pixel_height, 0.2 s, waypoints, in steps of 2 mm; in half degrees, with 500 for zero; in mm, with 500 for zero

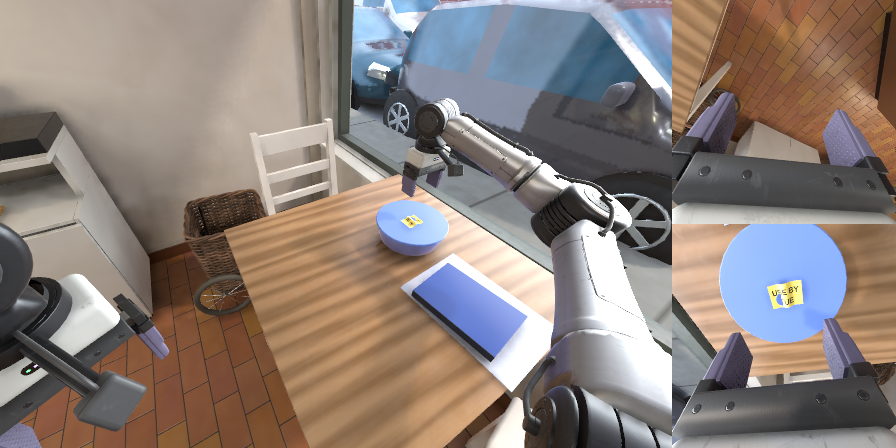R 223 374 612, 0 100 0, -86 0 -50, 77. L -224 277 97, 0 100 0, -56 0 -83, 94. Camera 1321, 0 64 77, 100 0 0

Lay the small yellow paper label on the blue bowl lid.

R420183475500500500517 L094385522500500500500
